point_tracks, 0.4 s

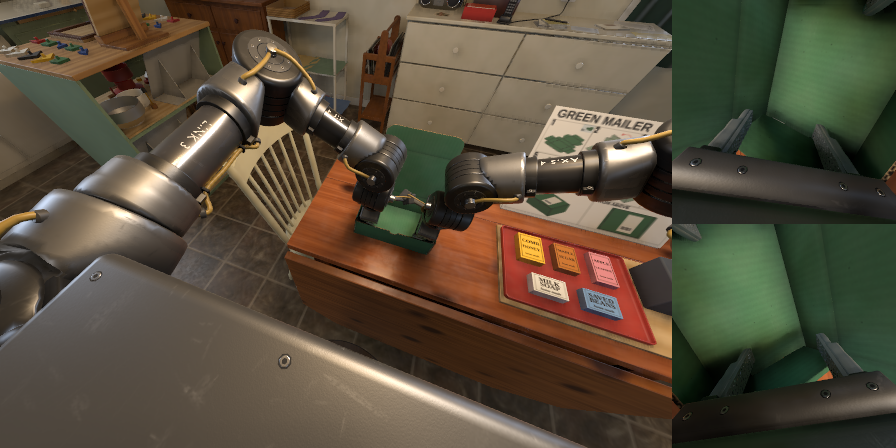R 254 -9 659, 12 8 99, 37 -93 3, 83. L 120 -52 683, 19 9 98, -29 96 -3, 81. Base. Head 20 55. Camera 1318, 0 -58 -81
0: (434.3, 215.0, 0.540)
1: (415.2, 236.2, 0.657)
2: (427.6, 203.6, 0.661)
10: (373.4, 198.2, 0.566)
11: (369.5, 221.8, 0.682)
12: (378.9, 190.2, 0.685)
base: (0.000, 0.000, 0.000)
head: (0.351, 0.952)

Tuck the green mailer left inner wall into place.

0: (433.1, 219.0, 0.552)
1: (415.0, 239.0, 0.670)
2: (427.5, 206.0, 0.671)
10: (368.9, 195.3, 0.568)
11: (363.0, 218.4, 0.685)
12: (374.3, 187.6, 0.687)
base: (0.000, 0.000, 0.001)
